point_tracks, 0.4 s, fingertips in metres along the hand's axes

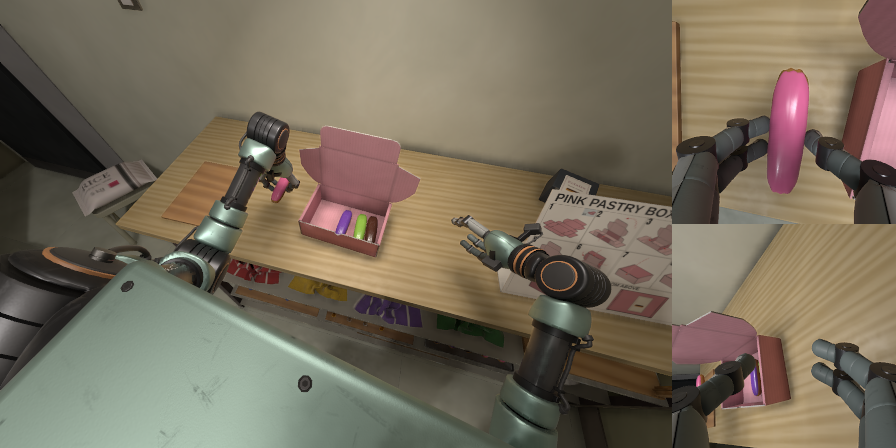R 307 20 611, -25 -30 92, 61 69 39, 49, tips 0 -34 146, 12 32 146, -12 32 146. L -169 -114 769, -10 36 93, 96 27 0, 28, tips 0 26 145, 12 -19 147, -12 -21 146. Base. Camera 696, 0 -56 -83
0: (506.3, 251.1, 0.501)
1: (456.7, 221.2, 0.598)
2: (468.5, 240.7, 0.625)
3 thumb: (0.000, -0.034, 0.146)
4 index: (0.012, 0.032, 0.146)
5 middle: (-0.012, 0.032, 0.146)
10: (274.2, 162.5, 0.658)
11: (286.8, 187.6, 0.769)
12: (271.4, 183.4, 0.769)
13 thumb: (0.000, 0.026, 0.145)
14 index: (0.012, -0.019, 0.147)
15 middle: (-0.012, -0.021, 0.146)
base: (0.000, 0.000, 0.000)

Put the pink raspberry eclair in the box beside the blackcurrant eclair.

0: (506.6, 251.3, 0.501)
1: (456.9, 221.2, 0.598)
2: (468.8, 240.9, 0.625)
3 thumb: (0.000, -0.035, 0.145)
4 index: (0.012, 0.033, 0.146)
5 middle: (-0.012, 0.033, 0.146)
10: (310.9, 172.2, 0.641)
11: (316.1, 195.4, 0.753)
12: (305.6, 191.7, 0.754)
13 thumb: (0.000, 0.021, 0.144)
14 index: (0.012, -0.016, 0.146)
15 middle: (-0.012, -0.019, 0.146)
